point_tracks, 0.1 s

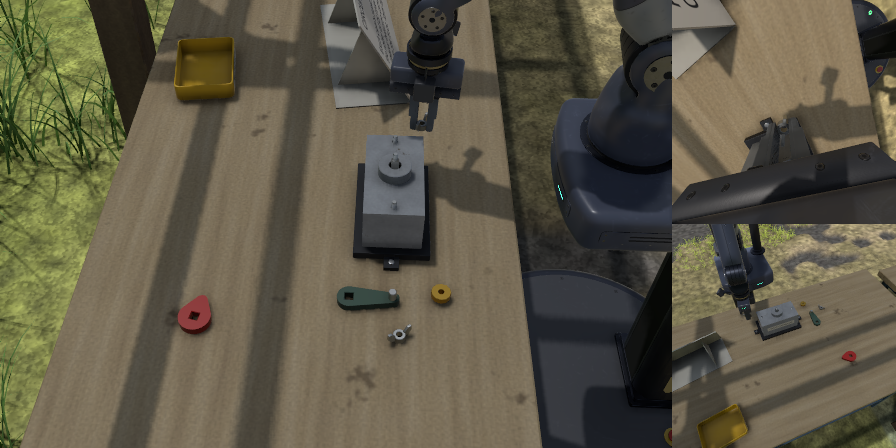R 143 -170 1311, 0 66 75, 98 14 -13, 16. Base. Camera 958, -1 -66 -75
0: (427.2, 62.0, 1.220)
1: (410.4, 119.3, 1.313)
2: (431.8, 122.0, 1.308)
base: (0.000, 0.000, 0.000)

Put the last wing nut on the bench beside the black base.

0: (435.5, 66.4, 1.247)
1: (424.1, 121.2, 1.342)
2: (434.2, 125.7, 1.334)
